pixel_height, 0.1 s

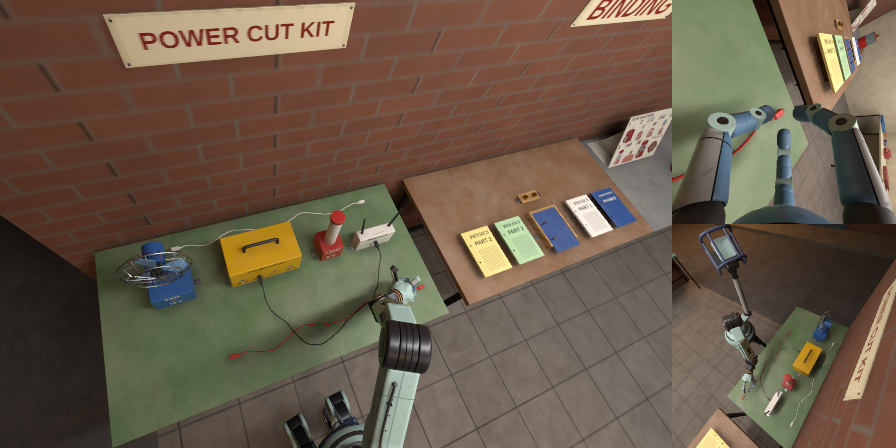R 494 1169 397, 67 53 52, 74 -40 -54, 26, tips 0 -21 146, 18 10 146, -18 11 146. Base. Camera 1256, 15 87 47, 99 -17 0

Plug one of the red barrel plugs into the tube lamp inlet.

R413286070500519500501t500500500i500500500m501500499 B500500500
